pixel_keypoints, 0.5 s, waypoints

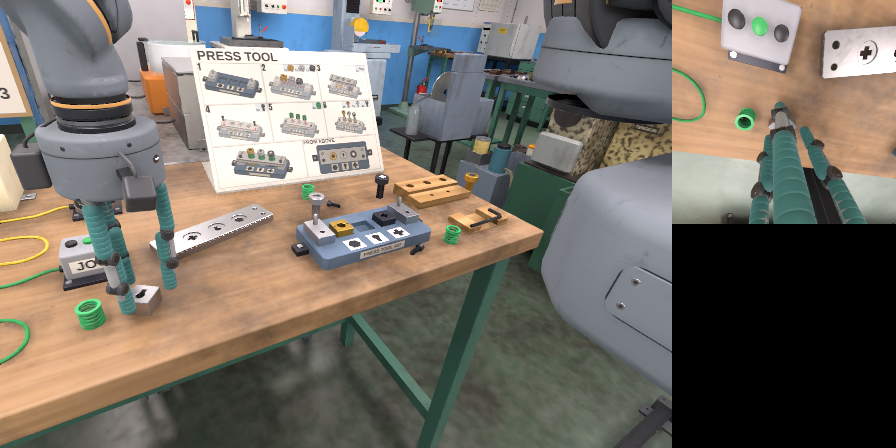R -242 75 440, -7 86 50, 6 -50 86, 48. Camera 335, 7 -86 -50

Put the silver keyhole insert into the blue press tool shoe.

R283460501295608522316571482
